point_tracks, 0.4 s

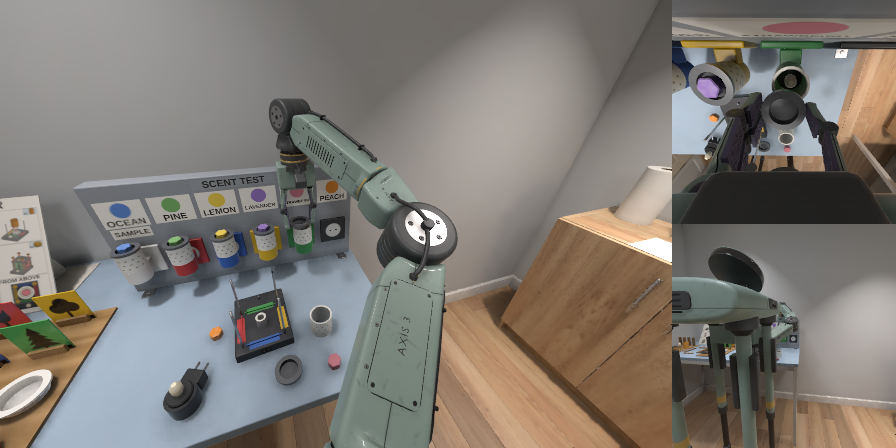R -98 -16 599, -1 87 49, 95 -14 26, 54. Base. Camera 498, 0 -86 -51
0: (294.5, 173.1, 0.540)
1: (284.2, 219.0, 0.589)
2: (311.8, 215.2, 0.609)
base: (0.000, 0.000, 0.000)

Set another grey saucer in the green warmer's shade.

0: (296.7, 170.6, 0.561)
1: (287.3, 214.8, 0.613)
2: (313.1, 211.2, 0.631)
